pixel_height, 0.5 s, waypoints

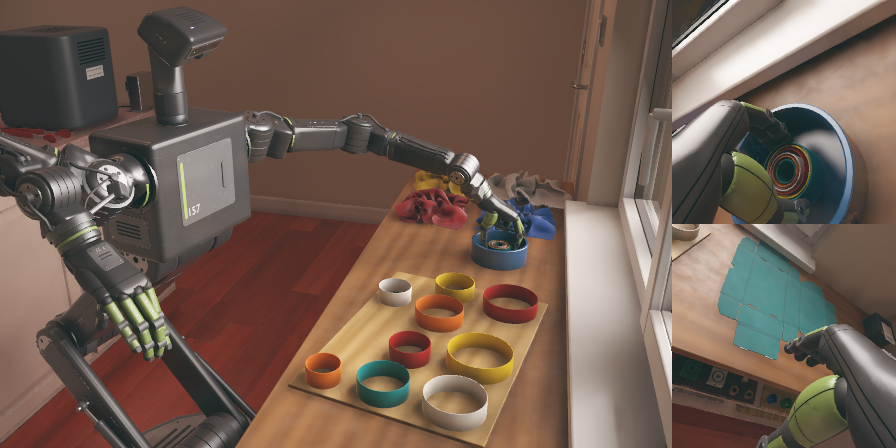R -290 492 797, 0 100 0, 87 0 -50, 96, tips 15 -12 123, 21 106 124, 4 106 125, -13 107 122, -28 104 102. L 410 689 1524, -1 100 0, -100 -1 2, 54, tips 15 -11 124, 24 -79 125, 6 -80 126, -10 -43 56, -22 -42 51. Base. Camera 728, 0 38 92, 100 1 0

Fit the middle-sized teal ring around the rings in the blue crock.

R130332236 L500233071500500500516t500507500i500490500m500490500r500502506l500502505 B500500500
